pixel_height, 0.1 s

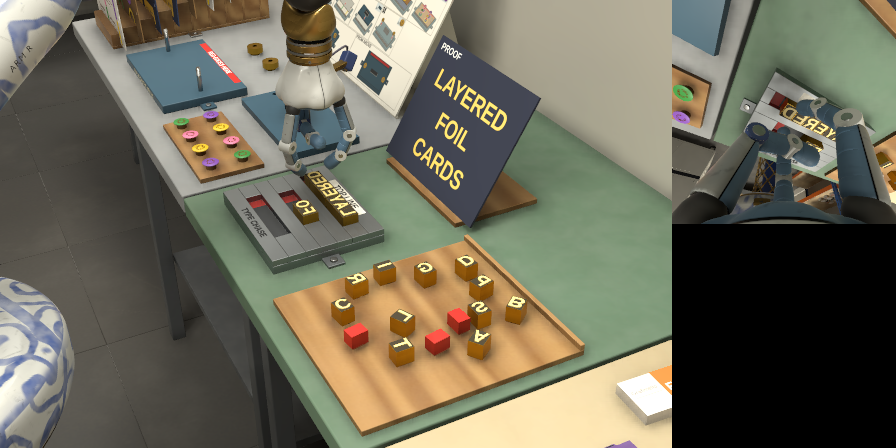R -62 640 1154, -4 100 -2, 43 0 -90, 36, tips 0 28 103, 22 12 146, -22 12 147. Base. Camera 689, -2 54 84, 100 4 0

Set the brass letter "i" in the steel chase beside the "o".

R311153060500488500499t500500500i501500500m500500500
